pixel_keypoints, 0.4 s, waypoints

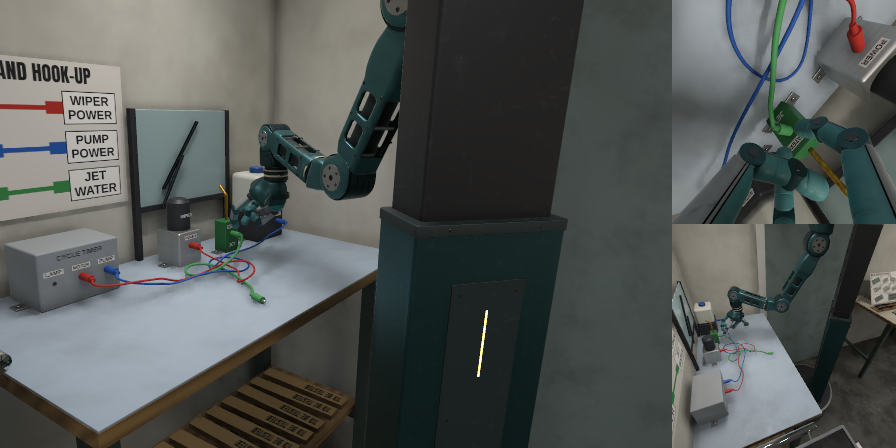R -234 3 1217, -60 68 42, -69 -71 14, 32, tips 0 30 106, 19 11 152, -19 11 152. Base. Camera 391, 5 -97 -24

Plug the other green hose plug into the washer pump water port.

R444451487419511471405493457t500500500i500500499m500500499 B500500500
